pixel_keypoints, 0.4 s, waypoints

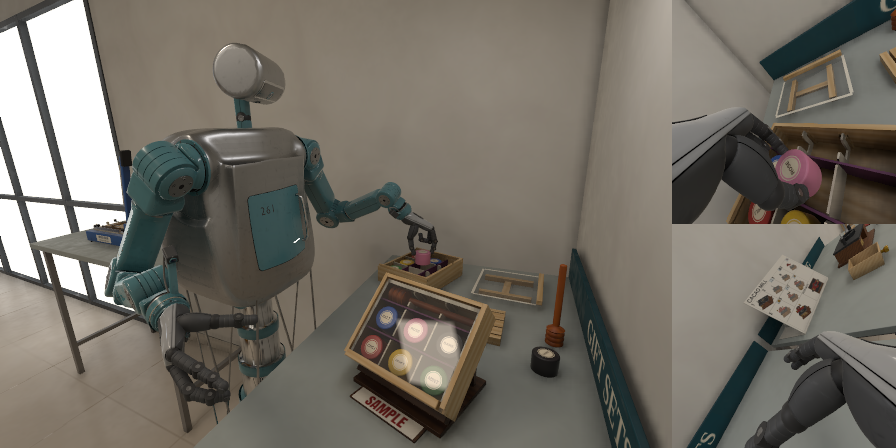R -141 180 485, 99 13 -6, -12 51 -85, 96, tips 15 -12 123, 21 106 124, 4 106 125. L 292 90 1148, 7 98 17, -100 7 -1, 28, tips 15 -17 124, 15 -76 126, 6 -44 65. Base. Camera 499, -5 -96 -26

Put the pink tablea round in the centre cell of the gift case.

R320668500 L584504509580556508590555508t501492499i501507499m500500500
